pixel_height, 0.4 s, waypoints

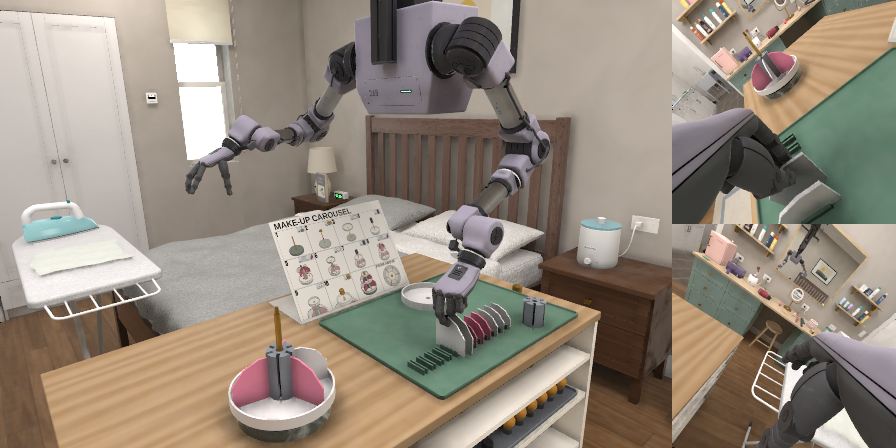R -389 258 1371, -14 98 -13, -83 -19 -53, 96, tips 15 -12 123, 26 105 124, 5 106 125, -16 106 122, -40 102 103. L 241 512 987, -2 100 -1, 81 2 59, 0, tips 14 -39 124, 21 -53 126, 5 -53 125, -11 -40 59, -27 -38 54. Base. Camera 603, -1 26 96, 100 4 0

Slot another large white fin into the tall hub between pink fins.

R210190345500500500500t500500500 L436302141497511505500t502484494i499509496m500507497r500499497l500499497 B500500500
